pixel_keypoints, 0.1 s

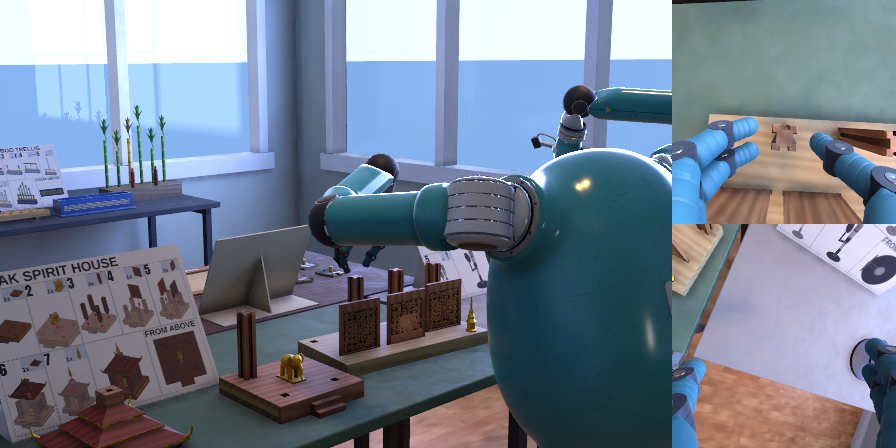R 509 -68 2030, -8 84 53, 37 -47 80, 126, tips 0 -75 146, 12 74 147, -12 74 147. L 44 86 1956, -22 85 48, 82 -10 56, 42, tips 0 30 145, 12 -29 146, -12 -29 146. Camera 638, -1 -98 -18

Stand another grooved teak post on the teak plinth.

R729386500t500500500i500500500m500500500 L531492501529558500509563502t500500500i500500500m500499500
